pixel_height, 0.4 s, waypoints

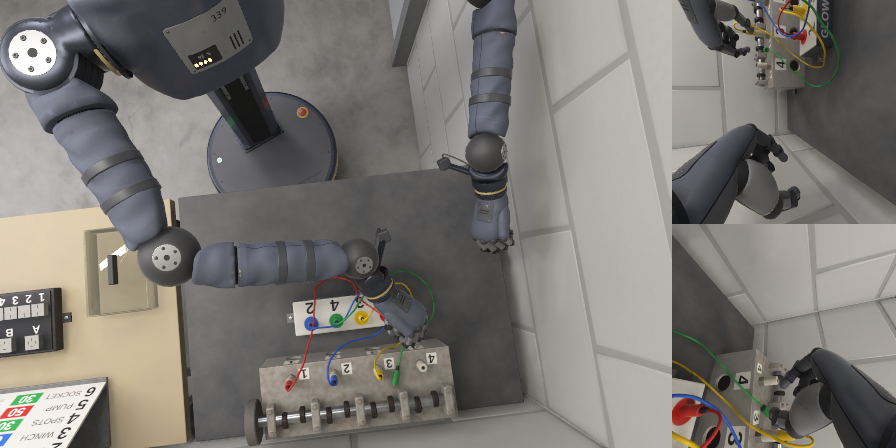R 134 873 -122, -3 76 -65, 92 -23 -31, 15, tips 15 26 124, 15 68 125, 6 43 74, -10 40 66, -21 39 60. L 355 905 77, 65 70 -28, 39 1 92, 22, tips 15 -21 124, 16 -73 126, 6 -44 74, -10 -41 66, -21 -39 60. Base. Camera 1056, 0 99 12, 100 0 0

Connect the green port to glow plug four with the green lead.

R400352132494473528499t500501499i499500500m500500500r500500499l500500500 L499237151500500500501t499500500i500500500m500500500r500500499l500500500 B500500500
